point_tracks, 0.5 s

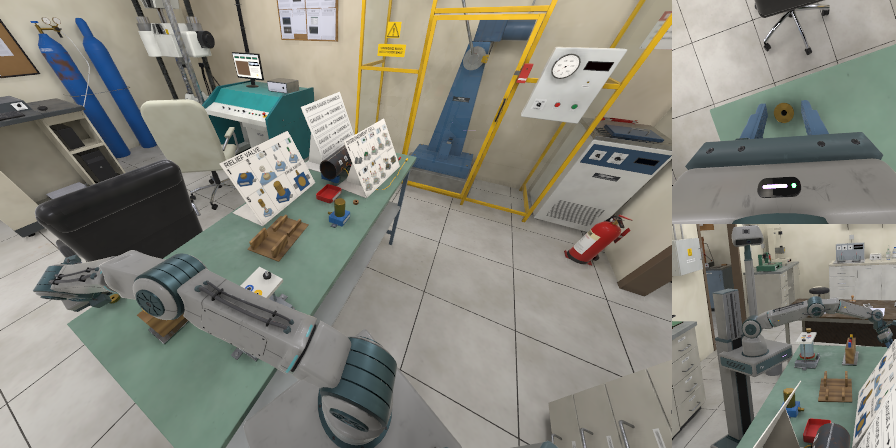R -715 231 714, -33 43 84, 70 -49 53, 49. Base. Camera 1528, 0 -75 -66
0: (88.4, 288.6, 0.613)
1: (97.1, 302.9, 0.696)
2: (123.6, 288.6, 0.732)
base: (0.000, 0.000, 0.000)

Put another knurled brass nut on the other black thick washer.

0: (89.9, 289.8, 0.617)
1: (106.2, 299.6, 0.710)
2: (117.3, 293.6, 0.725)
